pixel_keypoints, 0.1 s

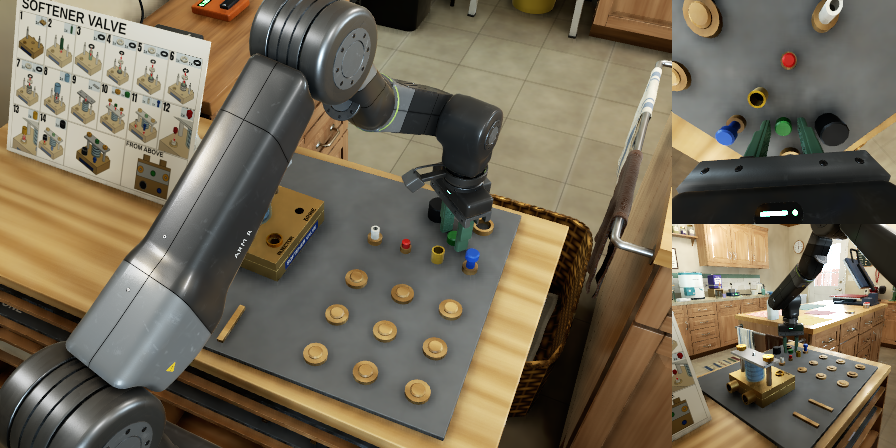R 198 17 1143, 1 71 70, -39 -65 65, 38. Base. Camera 1677, -1 -71 -71

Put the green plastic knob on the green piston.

R625434500621524507612504493
